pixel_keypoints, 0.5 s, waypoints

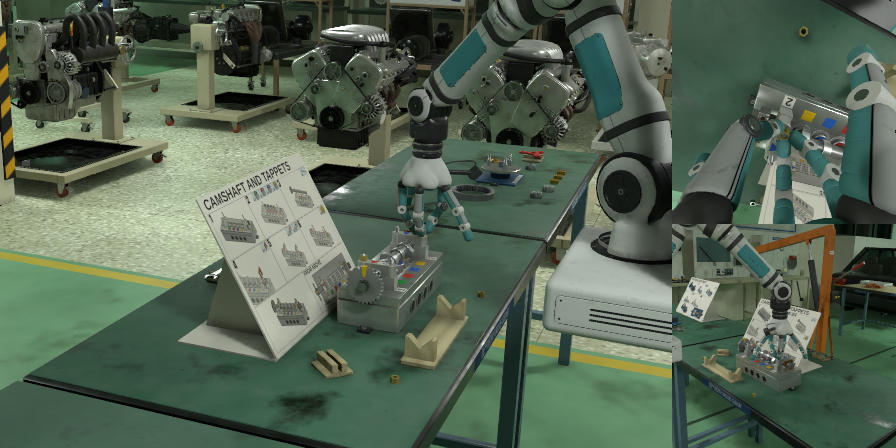R 176 8 1889, -3 96 28, -82 14 -55, 9, tips 0 -13 146, 100 -32 140, 7 10 147, -7 10 147, -100 -33 139. Base. Camera 674, 3 -96 -29

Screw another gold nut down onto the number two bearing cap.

R588417500591505494581503506t500509495i490503505m495492495r506493494l511503506
